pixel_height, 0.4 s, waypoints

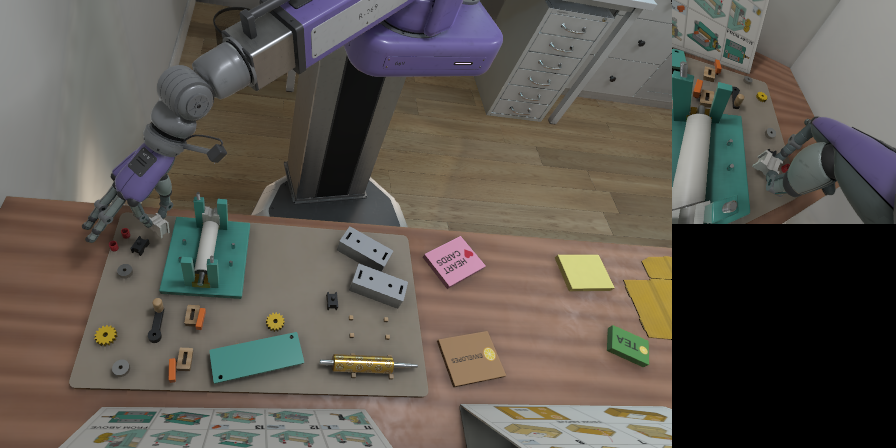R -205 690 471, 2 100 1, -66 2 -75, 57, tips 21 33 123, 22 61 122, 4 150 97, -18 141 93, -17 29 64. Base. Camera 766, 14 81 58, 98 -18 0

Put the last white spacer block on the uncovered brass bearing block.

R176233148502448492486t503519493i499482493r500500500l500500500 B500500500
